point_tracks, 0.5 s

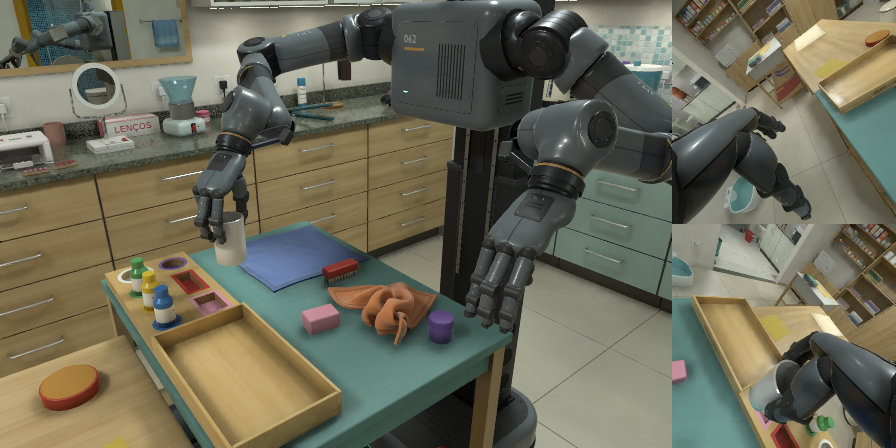R -195 9 920, 1 92 39, -44 35 -83, 51, tips 17 9 124, 26 76 125, 6 77 125, -13 42 56. L 214 88 651, 1 92 39, 71 -28 64, 96, tips 17 13 122, 29 -106 123, 6 -107 125, -18 -107 121. Base. Camera 544, -2 -92 -39
0: (220.0, 163.3, 0.873)
1: (238.4, 221.0, 0.949)
2: (214.2, 235.2, 0.891)
3: (0.017, 0.009, 0.124)
4: (0.026, 0.076, 0.125)
5: (0.006, 0.077, 0.125)
6: (-0.013, 0.042, 0.056)
10: (515.6, 204.4, 0.603)
11: (525.0, 276.3, 0.688)
12: (479.4, 310.4, 0.613)
13: (0.017, 0.013, 0.122)
14: (0.029, -0.106, 0.123)
15: (0.006, -0.107, 0.125)
16: (-0.018, -0.107, 0.121)
base: (0.000, 0.000, 0.000)

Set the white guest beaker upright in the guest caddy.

0: (165.1, 155.6, 0.929)
1: (184.2, 211.9, 0.998)
2: (163.4, 221.9, 0.952)
3: (0.019, 0.027, 0.122)
4: (0.025, 0.067, 0.123)
5: (0.006, 0.070, 0.122)
10: (515.7, 204.7, 0.604)
11: (525.1, 276.5, 0.688)
12: (479.6, 310.6, 0.614)
